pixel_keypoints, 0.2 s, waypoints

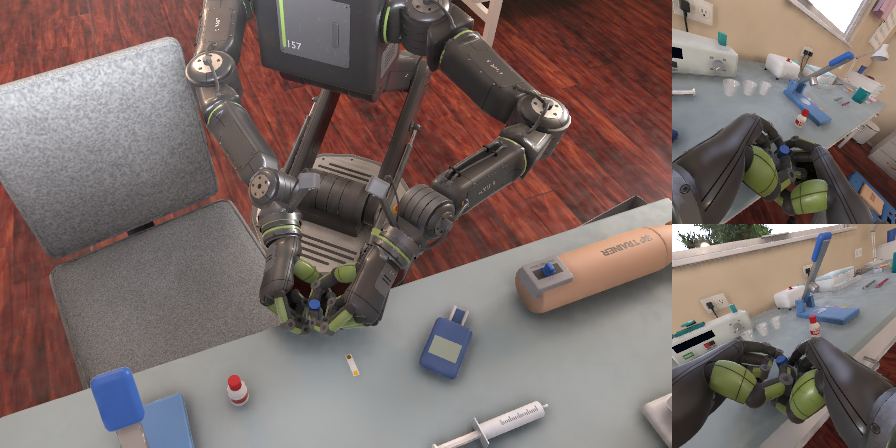R -20 145 805, 65 76 6, -55 52 -65, 5, tips 20 34 105, 18 64 107, 6 45 62, -10 43 56, -22 41 51. L -40 125 790, -85 38 38, -3 -74 67, 2, tips 19 -35 105, 18 -58 108, 7 -45 63, -10 -41 57, -22 -41 52. Camera 720, -1 -65 -76

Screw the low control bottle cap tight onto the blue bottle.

R433554500490639498483652502t501520488i505479487m500500500r500500500l500500500 L543597490472620499470635503t502479486i505522484m500500500r500500500l500499499
